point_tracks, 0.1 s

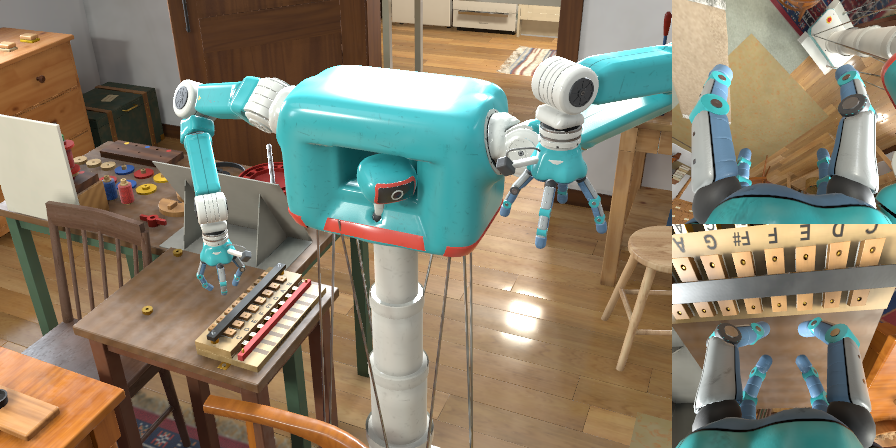R -279 147 1886, 5 86 51, -97 16 -18, 46, tips 0 -30 123, 29 0 123, 0 30 123, -29 0 123. L 332 -9 1179, 6 87 50, -89 -18 41, 126, tips 0 73 123, 73 0 123, 0 -73 123, -73 0 123. Base. Camera 1162, -6 -86 -50
0: (215.4, 241.5, 1.825)
1: (234.9, 280.5, 1.892)
2: (208.2, 285.3, 1.880)
3: (0.000, -0.030, 0.123)
4: (0.029, 0.000, 0.123)
5: (0.000, 0.030, 0.123)
6: (-0.029, 0.000, 0.123)
10: (557.9, 145.5, 1.120)
11: (504.4, 209.1, 1.209)
12: (600.5, 225.4, 1.149)
13: (0.000, 0.073, 0.123)
14: (0.073, 0.000, 0.123)
15: (0.000, -0.073, 0.123)
16: (-0.073, 0.000, 0.123)
base: (0.000, 0.000, 0.000)

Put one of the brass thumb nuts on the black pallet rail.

0: (191.8, 240.7, 1.835)
1: (212.2, 280.8, 1.897)
2: (185.5, 283.0, 1.895)
4: (0.030, 0.000, 0.123)
6: (-0.030, 0.000, 0.123)
10: (557.8, 145.5, 1.119)
11: (504.3, 209.1, 1.209)
12: (600.4, 225.4, 1.149)
